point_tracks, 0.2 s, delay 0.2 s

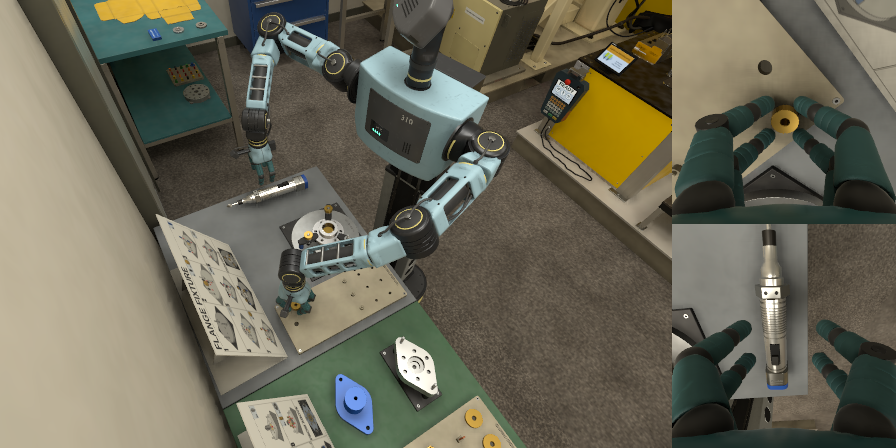R -247 -173 1323, -5 59 81, -43 -74 51, 59, tips 19 -38 131, 19 38 131, -19 37 131, -19 -38 131. L -115 233 1136, -5 59 81, -96 -25 13, 17, tips 18 17 131, 19 -17 131, -19 -17 131, -19 17 131. Base. Camera 1079, 5 -59 -81
0: (257.8, 145.0, 1.225)
1: (265.6, 179.6, 1.302)
2: (257.8, 163.8, 1.343)
3: (0.019, -0.038, 0.131)
4: (0.019, 0.038, 0.131)
5: (-0.019, 0.037, 0.131)
6: (-0.019, -0.038, 0.131)
10: (293.5, 284.3, 1.039)
11: (289.1, 301.7, 1.138)
12: (301.1, 305.2, 1.134)
13: (0.018, 0.017, 0.131)
14: (0.019, -0.017, 0.131)
15: (-0.019, -0.017, 0.131)
16: (-0.019, 0.017, 0.131)
base: (0.000, 0.000, 0.000)

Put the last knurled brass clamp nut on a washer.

0: (257.8, 144.9, 1.226)
1: (265.7, 179.6, 1.302)
2: (257.9, 163.7, 1.343)
3: (0.018, -0.038, 0.131)
5: (-0.019, 0.038, 0.131)
10: (293.5, 284.6, 1.041)
11: (290.3, 302.4, 1.140)
12: (299.7, 305.1, 1.136)
13: (0.018, 0.012, 0.131)
14: (0.019, -0.013, 0.131)
15: (-0.019, -0.012, 0.131)
16: (-0.019, 0.012, 0.131)
